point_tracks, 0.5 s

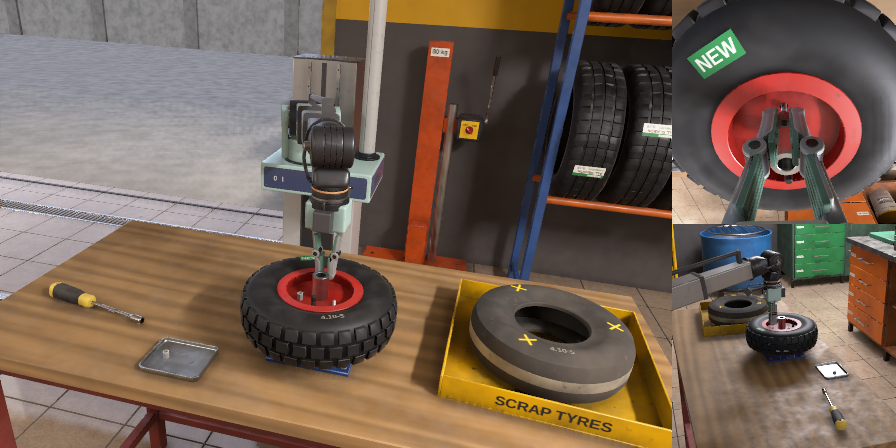R -19 82 945, -5 92 39, 97 14 -20, 9. Base. Camera 586, 5 -92 -39
0: (327.9, 206.5, 0.899)
1: (317.1, 266.5, 0.948)
2: (332.4, 269.0, 0.942)
base: (0.000, 0.000, 0.000)

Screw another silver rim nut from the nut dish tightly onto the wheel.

0: (327.6, 211.1, 0.902)
1: (319.1, 271.0, 0.951)
2: (329.8, 272.8, 0.947)
